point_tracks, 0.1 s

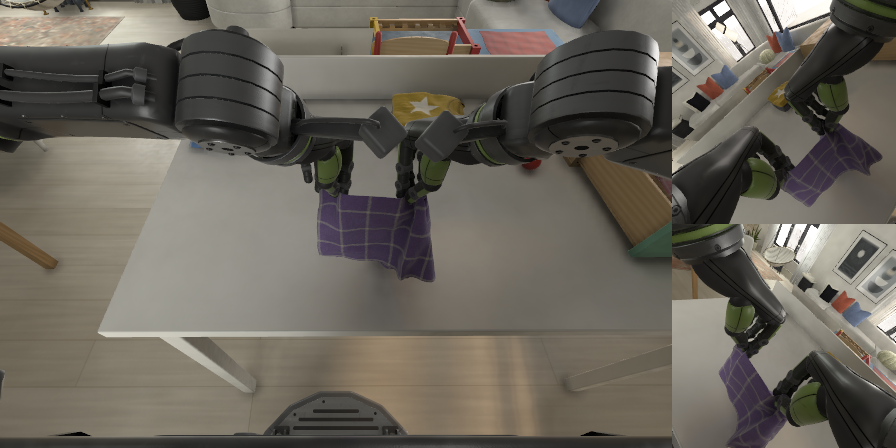R 97 -43 420, -11 61 79, -39 -75 53, 0, tips 15 41 123, 22 51 126, 5 55 123, -11 45 119, -27 49 110. L 1 -43 419, 11 61 78, -36 76 -54, 0, tips 11 -49 120, 22 -51 126, 4 -60 124, -12 -49 121, -27 -52 110. Base. Head 0 54. Camera 1376, 0 -59 -81
0: (441.6, 111.4, 0.326)
1: (411.7, 196.4, 0.415)
2: (404.0, 185.9, 0.425)
3: (0.015, 0.041, 0.123)
4: (0.022, 0.051, 0.126)
5: (0.005, 0.055, 0.123)
6: (-0.011, 0.045, 0.119)
7: (-0.027, 0.049, 0.110)
10: (323.8, 110.6, 0.325)
11: (333.3, 196.3, 0.414)
12: (338.6, 185.7, 0.425)
13: (0.011, -0.049, 0.120)
14: (0.022, -0.051, 0.126)
15: (0.004, -0.060, 0.124)
16: (-0.012, -0.049, 0.121)
17: (-0.027, -0.052, 0.110)
base: (0.000, 0.000, 0.000)
head: (0.000, 0.942)

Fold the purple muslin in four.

0: (440.7, 89.2, 0.322)
1: (408.4, 176.6, 0.415)
2: (400.9, 166.0, 0.424)
3: (0.021, 0.080, 0.098)
4: (0.018, 0.023, 0.111)
5: (0.005, 0.048, 0.120)
10: (315.1, 88.9, 0.321)
11: (328.9, 176.4, 0.414)
12: (334.4, 165.6, 0.424)
13: (0.020, -0.080, 0.100)
14: (0.019, -0.025, 0.112)
15: (0.004, -0.049, 0.120)
16: (-0.012, -0.050, 0.121)
17: (-0.027, -0.051, 0.110)
